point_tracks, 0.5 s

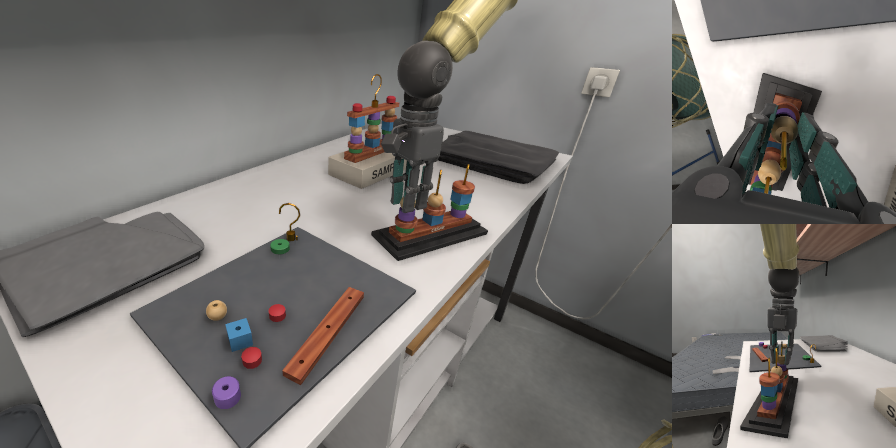R 143 -52 705, 0 86 51, -43 -46 77, 27. Camera 1204, 1 -86 -52
0: (415.4, 136.3, 0.644)
1: (415.5, 201.6, 0.687)
2: (401.3, 191.8, 0.723)

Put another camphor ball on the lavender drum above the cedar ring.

0: (415.4, 135.9, 0.643)
1: (418.2, 203.2, 0.680)
2: (398.7, 189.8, 0.730)
